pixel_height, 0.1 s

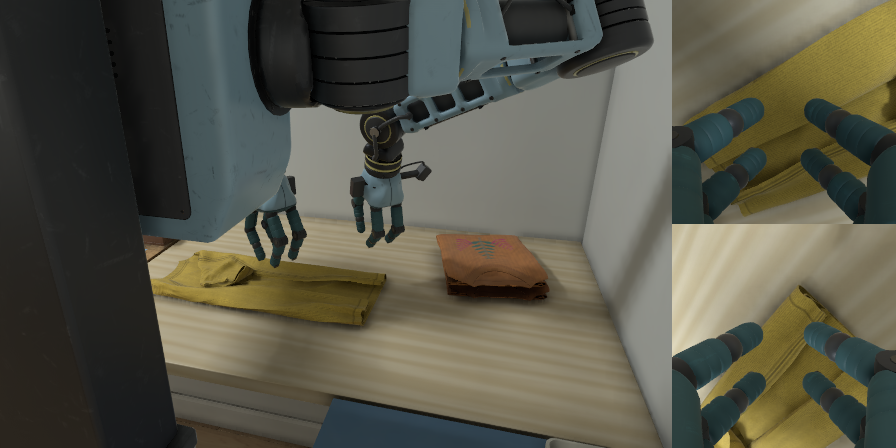R 64 348 813, -5 95 30, 35 29 -89, 24, tips 19 -20 131, 19 20 131, -19 20 131, -19 -20 131. L -108 355 747, 5 100 -6, -67 7 74, 24, tips 19 20 131, 19 -20 131, -19 -20 131, -19 19 131. Base. Camera 465, -1 38 93, 100 2 0

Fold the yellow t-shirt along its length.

R375232112489480498501t500501500i500500500m500500500r500500500 L290258102501488501501i500500500m500500500r500500500
